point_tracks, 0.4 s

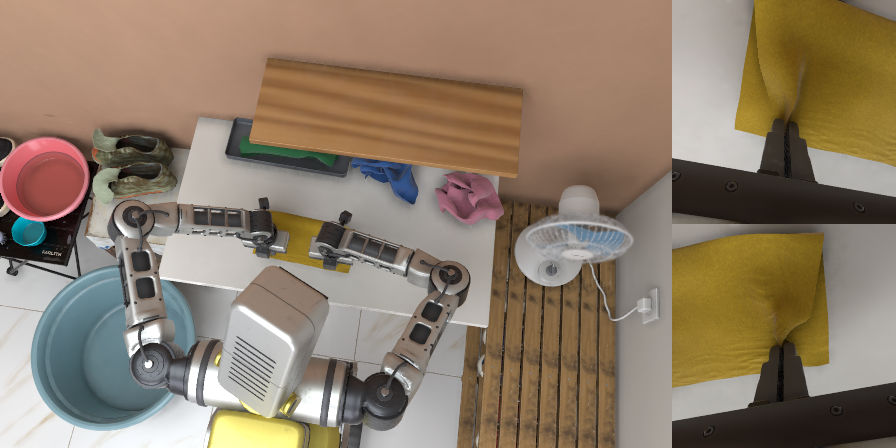R -7 98 1581, 2 32 95, 98 17 -7, 3. L -173 70 1595, 3 33 94, 98 17 -9, 3. Base. Camera 2320, -2 -33 -94
0: (331.3, 247.0, 1.467)
1: (328.1, 259.2, 1.582)
2: (336.5, 260.7, 1.580)
10: (263.7, 235.3, 1.482)
11: (274.2, 250.0, 1.594)
12: (266.0, 248.6, 1.596)
base: (0.000, 0.000, 0.000)

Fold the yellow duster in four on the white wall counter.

0: (333.4, 247.4, 1.468)
1: (327.5, 259.1, 1.583)
2: (341.1, 261.5, 1.580)
10: (262.0, 235.1, 1.483)
11: (275.2, 250.2, 1.595)
12: (261.9, 247.9, 1.598)
